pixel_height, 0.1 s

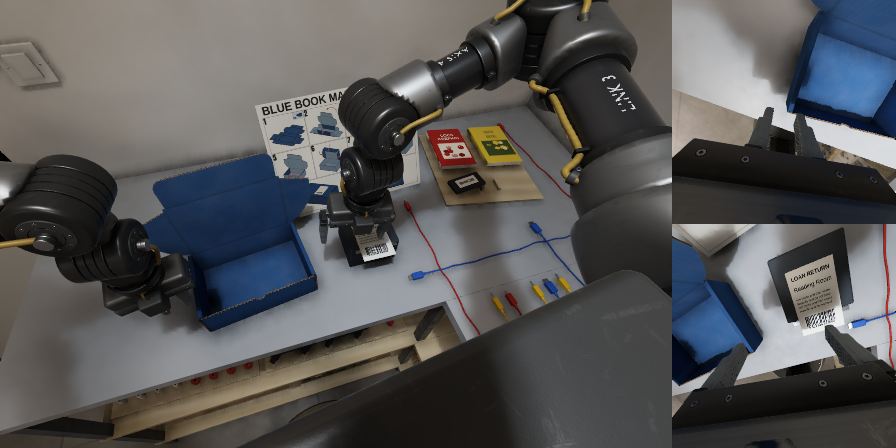R 34 516 363, -9 99 11, 99 7 15, 108. L -287 525 218, -4 100 9, 90 -1 44, 30. Base. Camera 670, 0 80 60, 100 0 0

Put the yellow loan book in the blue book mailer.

R367210144511523511502 L186284123506504504500 B500500500
